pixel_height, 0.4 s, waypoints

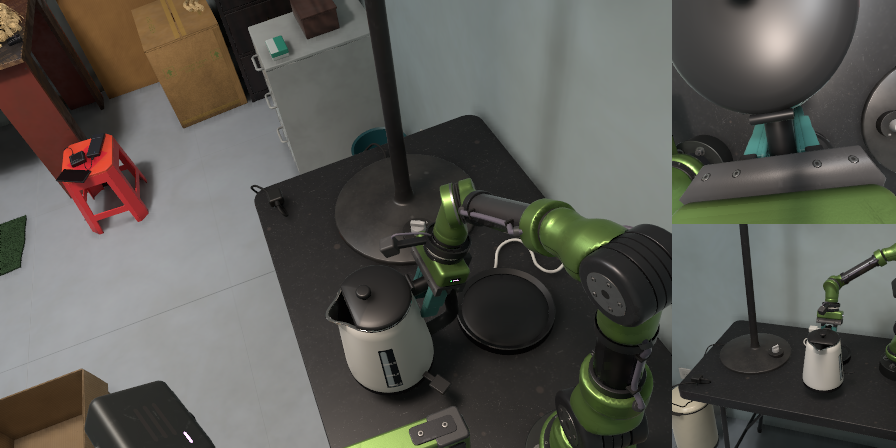R -10 837 533, -31 94 -10, -31 0 95, 28. Camera 1012, -14 75 65, 98 19 0

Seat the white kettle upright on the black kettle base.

R423299179499500503472
